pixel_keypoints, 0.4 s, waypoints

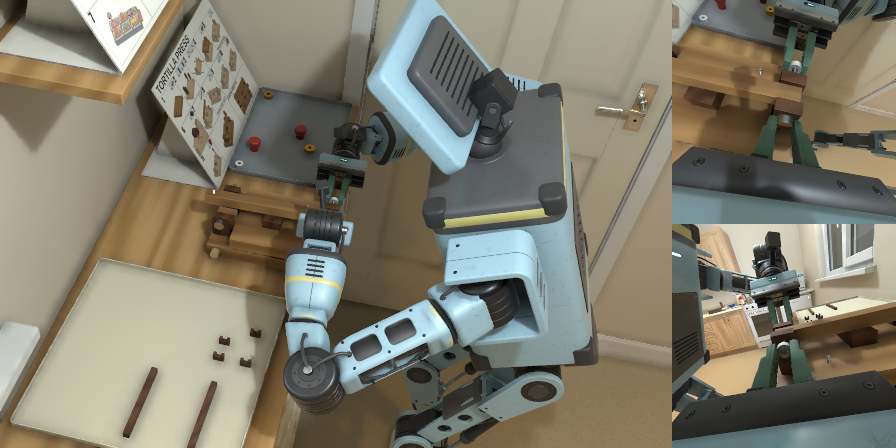R -3 -58 1869, -17 69 -70, -98 -19 5, 18. L -21 17 1789, 2 5 100, 98 18 -3, 21. Base. Camera 1380, 10 -70 -71

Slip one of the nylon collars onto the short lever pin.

R505416495501468495492466494 L487508501494512501485510500 B500500500
